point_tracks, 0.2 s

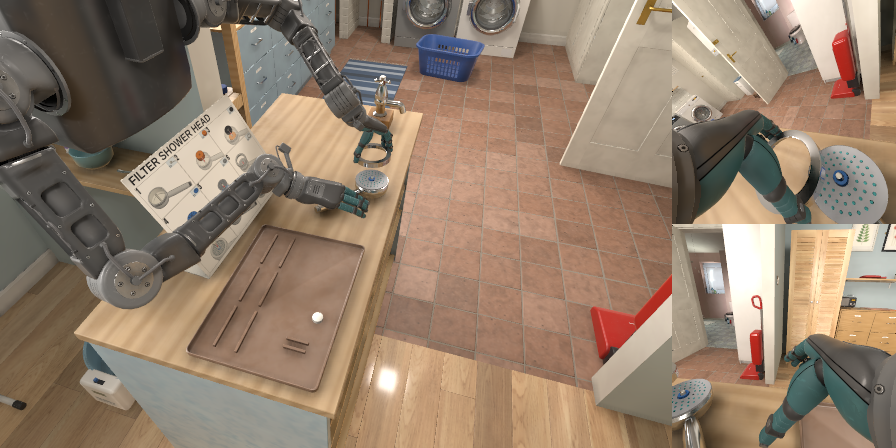R 20 -55 1018, 44 29 85, 86 13 -49, 96, tips 15 -12 123, 21 106 124, 4 106 125, -12 107 122. L 113 -214 1226, 0 72 70, -86 35 -36, 96, tips 17 15 121, 20 -108 123, 4 -106 125, -12 -102 122. Base. Camera 784, 0 -72 -69
0: (320.8, 183.5, 0.915)
1: (323.6, 198.8, 1.046)
2: (363.7, 203.8, 0.989)
3: (0.015, -0.012, 0.123)
4: (0.021, 0.106, 0.124)
5: (0.004, 0.106, 0.125)
6: (-0.012, 0.107, 0.122)
10: (375.1, 117.1, 1.143)
11: (356.2, 158.3, 1.205)
12: (387.8, 147.3, 1.248)
13: (0.017, 0.015, 0.121)
14: (0.020, -0.108, 0.123)
15: (0.004, -0.106, 0.125)
16: (-0.012, -0.102, 0.122)
base: (0.000, 0.000, 0.000)

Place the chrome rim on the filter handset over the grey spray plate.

0: (317.9, 172.8, 0.942)
1: (318.5, 187.0, 1.073)
2: (356.7, 196.8, 1.020)
6: (-0.013, 0.107, 0.122)
10: (375.0, 117.1, 1.143)
11: (356.6, 158.1, 1.206)
12: (387.3, 147.4, 1.247)
13: (0.014, 0.008, 0.123)
14: (0.019, -0.100, 0.125)
15: (0.004, -0.100, 0.126)
16: (-0.012, -0.099, 0.123)
